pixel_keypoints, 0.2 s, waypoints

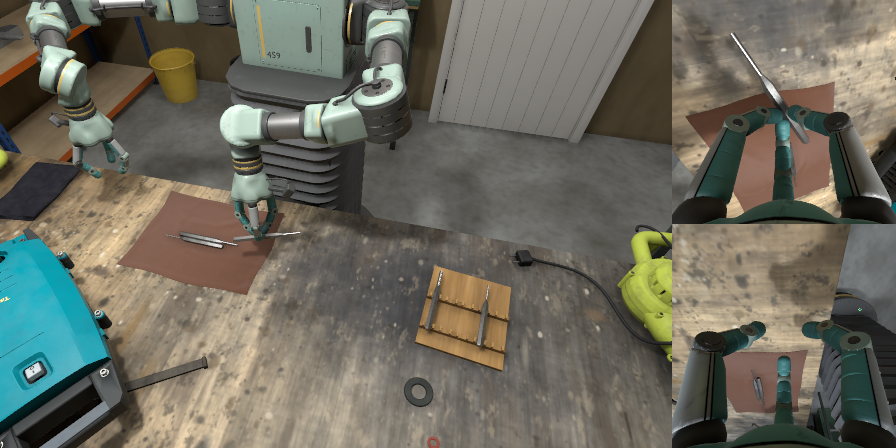R -554 -141 1031, -1 67 74, 71 -52 48, 48, tips 0 -32 147, 28 16 146, -28 16 146. L -173 17 943, 4 86 50, 13 50 -86, 6, tips 0 14 146, 7 -6 146, -7 -6 145. Base. Camera 787, 1 -67 -74

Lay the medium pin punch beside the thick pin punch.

R254351500259424498289403501t500499500i500500500m500500500 L391427533395502529396497523t500494498i497504498m503504498 B500500500
